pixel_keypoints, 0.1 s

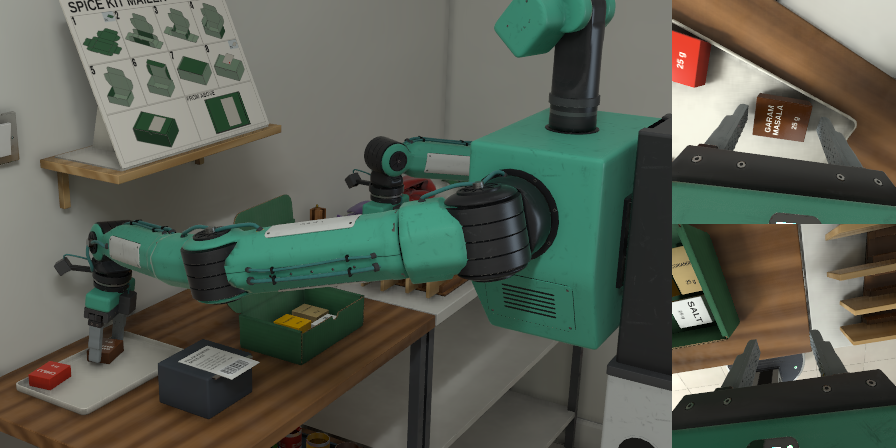R 100 65 2079, 0 95 32, 54 -26 80, 60. L -423 222 1890, -15 93 35, 25 -31 92, 82. Base. Camera 1652, 1 -95 -31

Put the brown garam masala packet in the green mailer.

R549462500 L276593501 B500500500
